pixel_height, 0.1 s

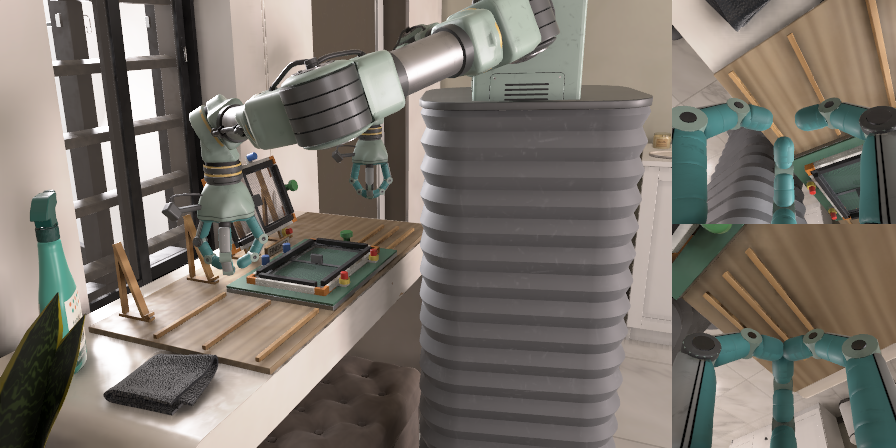R 75 386 1528, 0 100 0, 8 0 100, 0, tips 0 -9 131, 6 4 133, -7 3 132. L -183 361 975, 0 100 0, -90 0 44, 22, tips 0 19 133, 16 -10 133, -17 -10 133. Base. Camera 504, -1 28 96, 100 3 0

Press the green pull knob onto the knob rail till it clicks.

R382184138500500500501t500501499i498499498m503499498 L230269144t500500500i500500500m500500500 B500500500
